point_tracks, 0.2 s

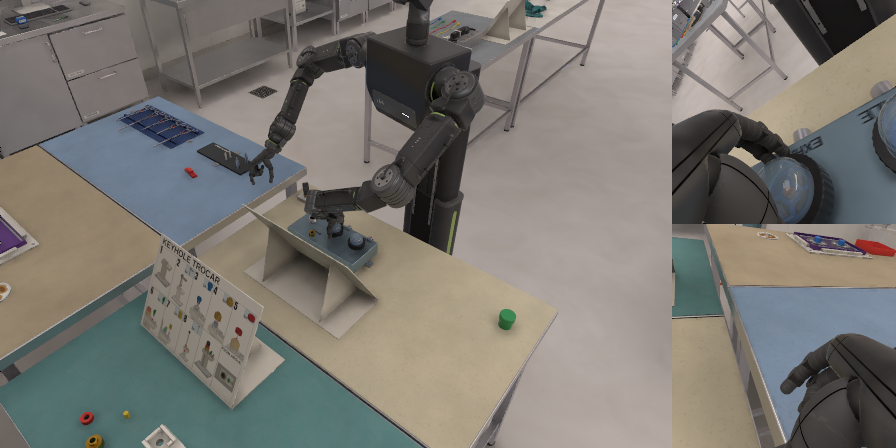R -266 -155 1734, 8 97 21, -99 11 -10, 32, tips 13 8 104, 13 70 105, 5 37 62, -8 34 55, -18 33 50. L -3 17 1663, 2 77 64, -44 58 -69, 67, tips 13 1 104, 19 -79 106, 5 -78 106, -8 -35 50, -18 -34 45. Base. Camera 1154, -2 -76 -64
0: (257.0, 146.4, 1.709)
1: (268.3, 179.3, 1.737)
2: (253.6, 180.8, 1.732)
3: (0.013, 0.008, 0.104)
4: (0.013, 0.070, 0.105)
5: (0.005, 0.037, 0.062)
6: (-0.008, 0.034, 0.055)
7: (-0.018, 0.033, 0.050)
10: (333.2, 200.1, 1.586)
11: (328.5, 235.5, 1.633)
12: (339.6, 220.6, 1.693)
13: (0.013, 0.001, 0.104)
14: (0.019, -0.079, 0.106)
15: (0.005, -0.078, 0.106)
16: (-0.008, -0.035, 0.050)
17: (-0.018, -0.034, 0.045)
base: (0.000, 0.000, 0.000)

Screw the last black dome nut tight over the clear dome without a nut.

0: (256.9, 146.4, 1.709)
1: (268.2, 179.3, 1.737)
2: (253.6, 180.7, 1.732)
4: (0.013, 0.071, 0.105)
7: (-0.018, 0.033, 0.049)
10: (333.6, 200.3, 1.585)
11: (335.3, 236.1, 1.630)
12: (333.4, 220.0, 1.695)
13: (0.012, -0.001, 0.104)
14: (0.019, -0.078, 0.106)
15: (0.006, -0.078, 0.106)
16: (-0.008, -0.033, 0.053)
17: (-0.018, -0.033, 0.049)
